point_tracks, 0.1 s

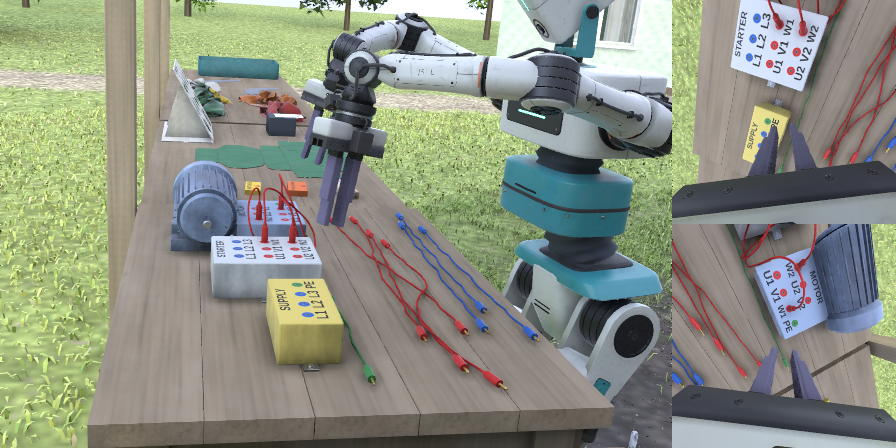R -55 -159 1792, -33 88 34, -88 -42 23, 25. L -8 -10 1328, -22 96 15, 77 7 63, 22. Base. Camera 1369, 7 -96 -29
0: (328.2, 106.9, 1.752)
1: (320.0, 158.8, 1.787)
2: (303.1, 151.1, 1.798)
10: (345.4, 149.4, 1.310)
11: (339.6, 218.4, 1.341)
12: (320.7, 216.5, 1.315)
base: (0.000, 0.000, 0.000)

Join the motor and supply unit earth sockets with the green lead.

0: (323.5, 114.7, 1.754)
1: (318.2, 163.6, 1.811)
2: (300.5, 156.7, 1.814)
10: (347.1, 159.3, 1.293)
11: (348.7, 231.3, 1.306)
12: (327.7, 229.0, 1.284)
